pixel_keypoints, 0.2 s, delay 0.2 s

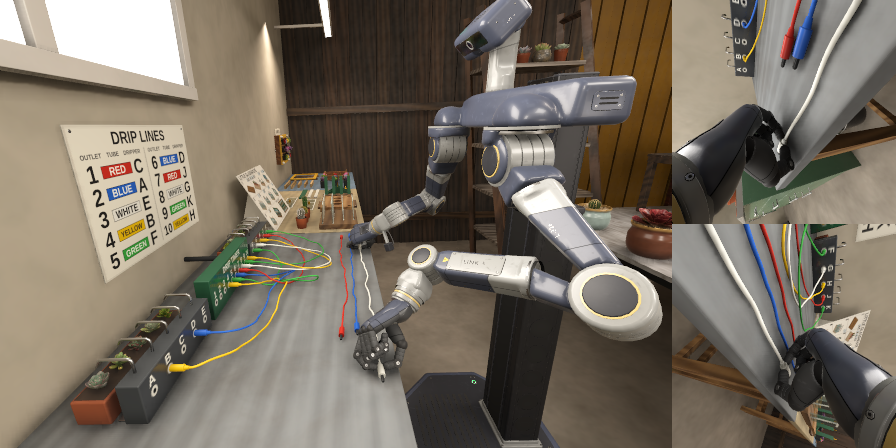R 93 94 1217, 4 53 85, -100 3 3, 1, tips 17 36 105, 18 60 107, 6 44 65, -10 41 58, -21 40 53. L 87 287 601, 2 92 -40, 100 -3 -2, 1, tips 18 -36 105, 19 -60 107, 7 -44 65, -10 -40 59, -21 -40 53. Base. Camera 458, -4 -95 -30

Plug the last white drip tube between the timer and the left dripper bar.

R524503492525527493521527493t501504498i501496498m500502498r499502498l500501498 L539611494549706493541707493t500497499i500504499m500499498r500498497l500499498
